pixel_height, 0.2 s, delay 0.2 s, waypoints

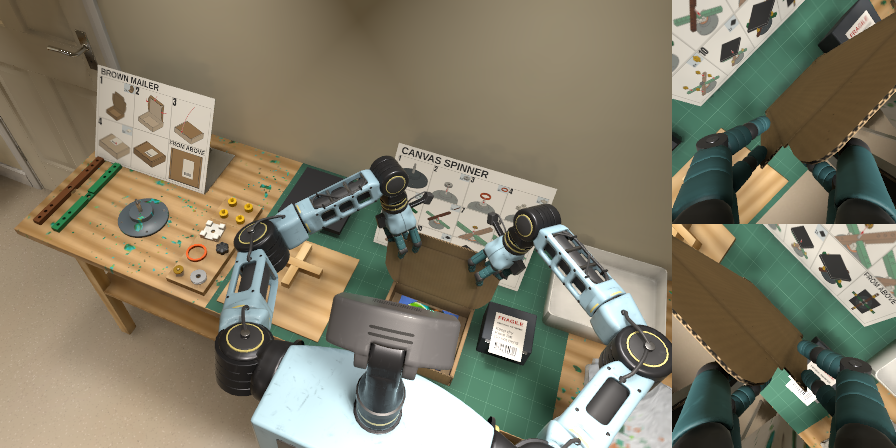R 346 1042 698, -24 97 11, 91 19 37, 29, tips 19 -23 131, 19 22 131, -19 27 132, -19 -22 131. L 166 1042 778, 23 97 -10, 35 -18 -92, 29, tips 18 23 131, 19 -22 131, -19 -27 131, -19 22 131. Base. Camera 1270, 0 78 63, 100 0 0

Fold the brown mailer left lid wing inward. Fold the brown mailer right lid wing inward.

R477273228494526503489t500506499i500491498m500486497r500508498 L407249228493474502499t500499500i500500500m500505499r500500500 B500499500
